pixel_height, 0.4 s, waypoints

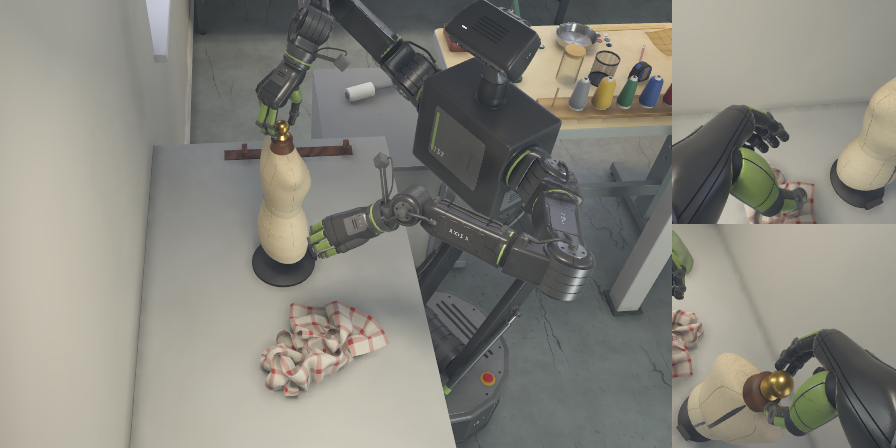R -69 1047 1211, 0 100 0, -70 0 -71, 39, tips 15 20 124, 24 74 125, 6 74 125, -10 40 64, -21 39 59. L 43 1154 1009, -20 85 48, 93 1 37, 59, tips 15 -9 124, 21 -84 126, 4 -84 126, -13 -84 121, -28 -86 109. Base. Camera 1509, 3 75 67, 100 -4 0

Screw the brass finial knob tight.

R280125462499402501491t500505500i500495500m500494500r500501501l501500501 L331230355500500500501i500500500m500500500r500501500 B500500500
